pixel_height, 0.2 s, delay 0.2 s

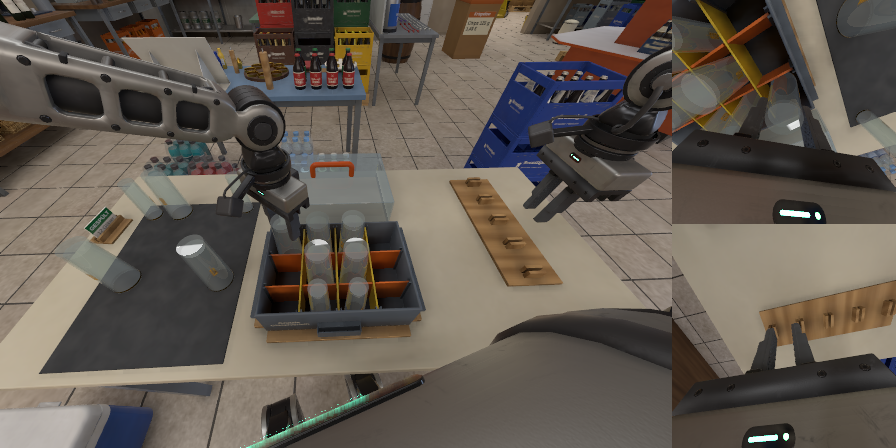R 359 289 274, 0 100 1, -4 -1 100, 22. L -101 338 274, 0 100 0, -79 0 61, 45. Base. Head -19 50. Camera 461, 0 77 64, 100 0 0

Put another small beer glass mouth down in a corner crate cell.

R538208172 L283226120500500500510
